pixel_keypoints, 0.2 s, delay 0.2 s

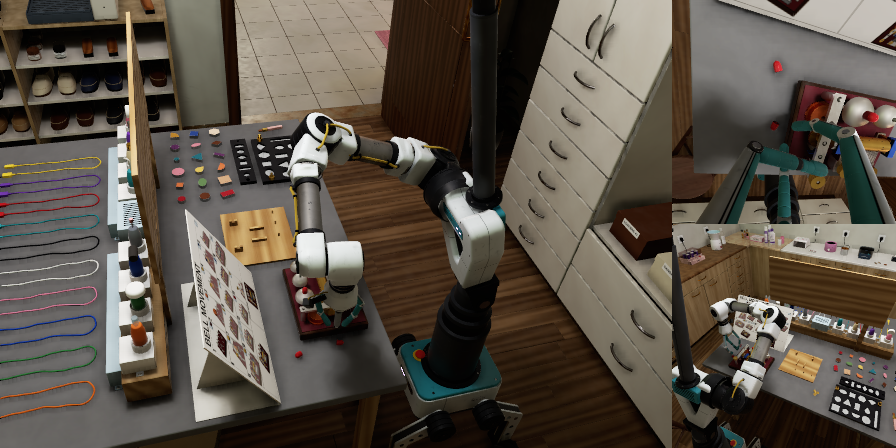R 0 253 1460, -7 61 79, 8 -79 61, 52, tips 0 54 155, 19 9 199, -19 11 199. Base. Camera 1228, 6 -74 -67

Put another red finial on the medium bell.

R506646496504693506505646501t500499500i500501500m500500500 B500500500
